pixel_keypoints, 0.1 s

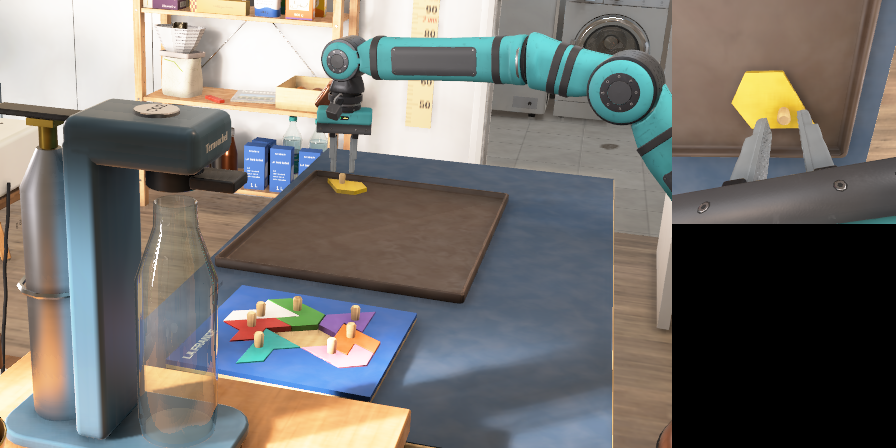R 14 -121 2085, -4 94 33, -100 -5 3, 27. Camera 633, 4 -94 -33

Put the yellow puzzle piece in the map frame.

R508340503
